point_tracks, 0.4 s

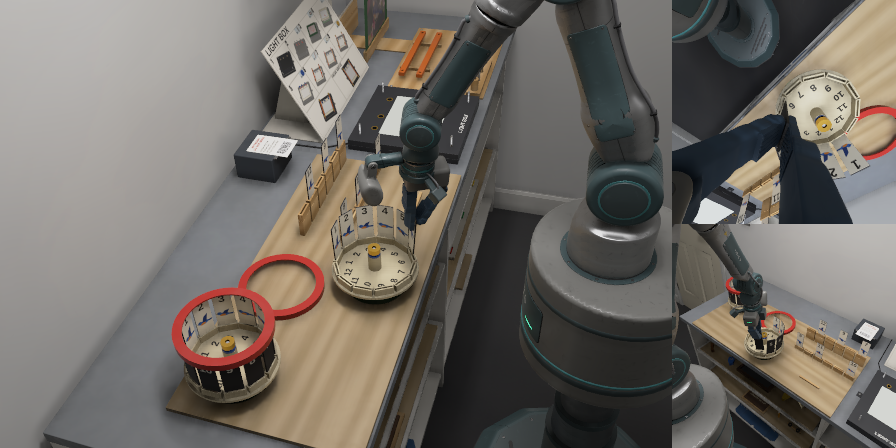R 156 -6 1514, 1 70 72, -98 15 -13, 2. Base. Camera 1175, -7 -75 -65
0: (415.7, 175.8, 1.428)
1: (417.1, 219.0, 1.516)
2: (406.7, 220.6, 1.513)
base: (0.000, 0.000, 0.000)

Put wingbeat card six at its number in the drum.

0: (416.9, 178.3, 1.438)
1: (417.3, 221.9, 1.524)
2: (407.8, 223.2, 1.522)
